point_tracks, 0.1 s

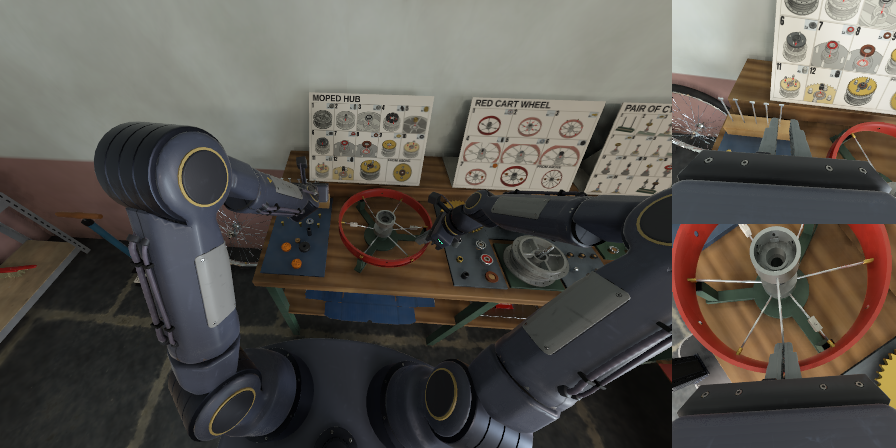R 263 49 724, -35 37 86, 56 -65 51, 2. L -73 -122 755, 5 -33 94, 100 3 -4, 16. Base. Head 5 52. Camera 679, 0 -62 -79
0: (449.9, 224.4, 0.621)
1: (418.7, 241.1, 0.719)
2: (421.4, 236.3, 0.730)
10: (306.3, 193.0, 0.642)
11: (317.9, 185.2, 0.755)
12: (306.9, 185.0, 0.756)
base: (0.000, 0.000, 0.000)
head: (0.087, 0.906)

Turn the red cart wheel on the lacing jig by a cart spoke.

0: (449.9, 224.4, 0.621)
1: (418.8, 241.0, 0.719)
2: (421.3, 236.5, 0.730)
10: (305.8, 193.1, 0.681)
11: (317.6, 184.5, 0.791)
12: (307.1, 183.9, 0.793)
